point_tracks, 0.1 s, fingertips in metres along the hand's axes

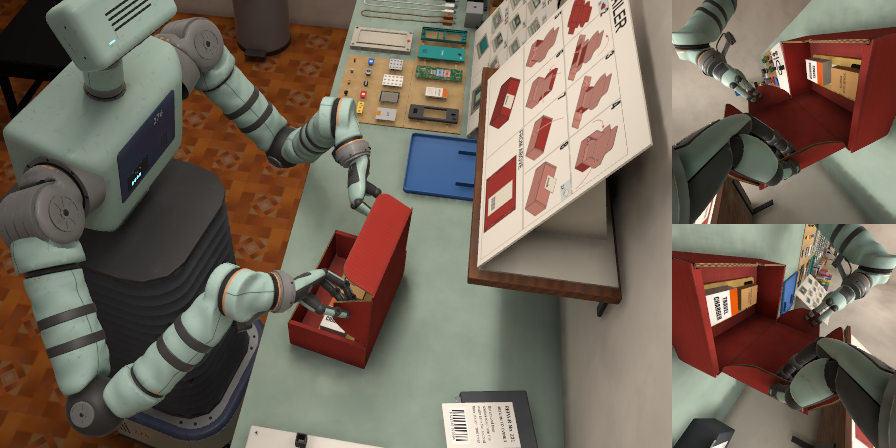R 16 139 1151, 78 58 22, 36 -72 60, 0, tips 13 32 104, 17 43 105, 3 45 104. L 96 -15 1281, 77 60 21, 38 -71 59, 0, tips 13 -31 104, 20 -41 105, 3 -44 104. Base. Camera 1935, -1 -64 -76
0: (286.5, 266.4, 1.124)
1: (342.7, 313.2, 1.145)
2: (347.1, 303.5, 1.156)
3 thumb: (0.013, 0.032, 0.104)
4 index: (0.017, 0.043, 0.105)
5 middle: (0.003, 0.045, 0.104)
10: (336.7, 174.4, 1.255)
11: (389.7, 210.8, 1.287)
12: (386.0, 218.5, 1.275)
13 thumb: (0.013, -0.031, 0.104)
14 index: (0.020, -0.041, 0.105)
15 middle: (0.003, -0.044, 0.104)
base: (0.000, 0.000, 0.000)

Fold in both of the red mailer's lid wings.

0: (292.7, 256.4, 1.136)
1: (343.1, 309.7, 1.150)
2: (349.0, 300.7, 1.161)
3 thumb: (0.015, 0.049, 0.096)
4 index: (0.016, 0.032, 0.100)
5 middle: (0.004, 0.041, 0.103)
10: (332.4, 183.3, 1.240)
11: (387.1, 213.9, 1.283)
12: (385.0, 222.0, 1.270)
13 thumb: (0.016, -0.050, 0.096)
14 index: (0.016, -0.030, 0.099)
15 middle: (0.003, -0.040, 0.102)
